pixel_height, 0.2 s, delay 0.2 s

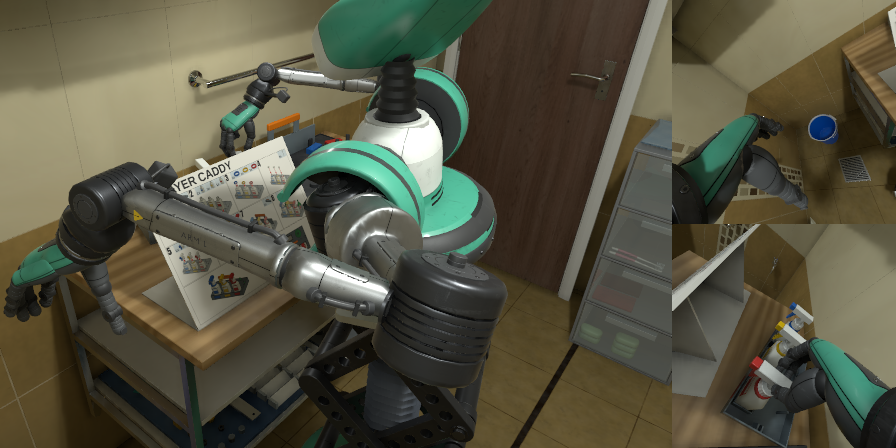R -229 617 1356, 1 100 -1, -81 0 -59, 13, tips 17 32 124, 25 61 125, 6 59 125, -10 43 56, -22 42 51. L -298 462 530, 1 100 0, 94 -1 -35, 96, tips 15 12 123, 21 -106 124, 4 -106 125, -12 -107 122, -28 -104 102. Base. Camera 797, 2 52 86, 100 -4 0

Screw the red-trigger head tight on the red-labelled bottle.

R239155176500492499487t501534484i495479492m499484492r500500500l500500500 L078312335500500500500 B500500500
